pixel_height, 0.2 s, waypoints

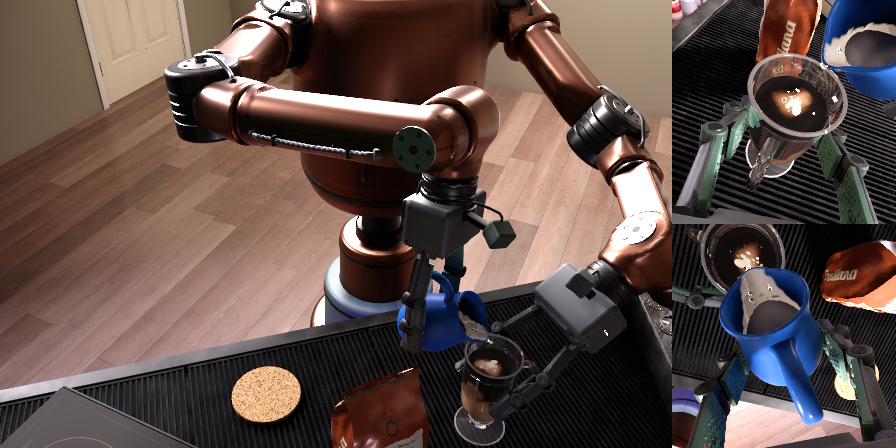R 116 575 567, -5 99 -16, -62 -16 -77, 72. L 191 641 521, -75 59 -31, -39 0 92, 65. Camera 737, -1 59 81, 100 1 0

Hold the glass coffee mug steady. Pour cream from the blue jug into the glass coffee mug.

R429321162500500500490 L487383095500500500495
